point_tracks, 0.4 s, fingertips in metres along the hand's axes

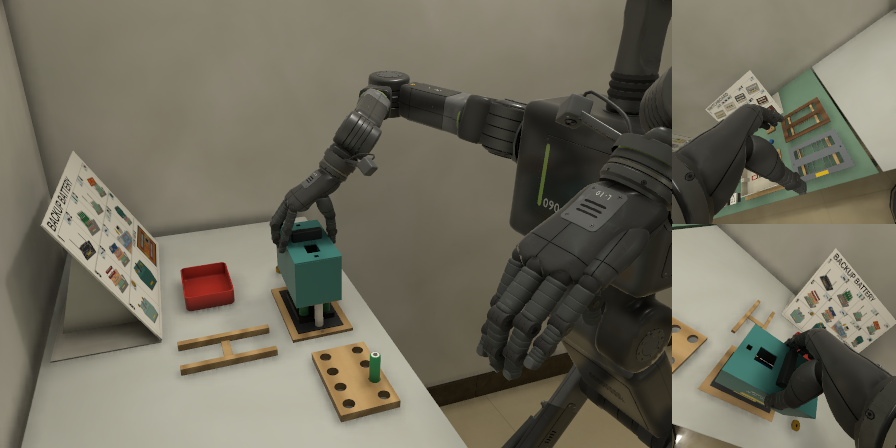R -54 33 1041, 0 91 42, -95 14 -29, 84, tips 15 0 125, 21 101 126, 4 99 125, -12 99 122, -28 97 106. L 185 94 478, 1 91 42, 91 -18 38, 96, tips 15 12 123, 21 -106 124, 4 -106 125, -13 -107 122, -28 -104 102. Base. Camera 627, 0 -91 -42
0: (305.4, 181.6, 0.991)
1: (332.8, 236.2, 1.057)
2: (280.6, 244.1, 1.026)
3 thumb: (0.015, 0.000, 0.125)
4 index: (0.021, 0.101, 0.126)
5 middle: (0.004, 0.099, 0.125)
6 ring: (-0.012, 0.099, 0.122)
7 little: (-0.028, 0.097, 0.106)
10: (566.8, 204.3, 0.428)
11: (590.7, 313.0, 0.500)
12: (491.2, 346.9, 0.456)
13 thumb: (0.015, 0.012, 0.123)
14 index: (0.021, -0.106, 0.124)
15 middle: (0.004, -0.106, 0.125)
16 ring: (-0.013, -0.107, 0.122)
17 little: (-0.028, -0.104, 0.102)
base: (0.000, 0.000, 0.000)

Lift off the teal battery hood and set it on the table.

0: (301.5, 143.7, 0.977)
1: (325.9, 201.8, 1.041)
2: (280.5, 207.9, 1.015)
3 thumb: (0.016, 0.029, 0.124)
4 index: (0.020, 0.083, 0.129)
5 middle: (0.004, 0.091, 0.125)
6 ring: (-0.012, 0.093, 0.122)
10: (567.0, 204.5, 0.428)
11: (590.9, 313.3, 0.500)
12: (491.3, 347.2, 0.456)
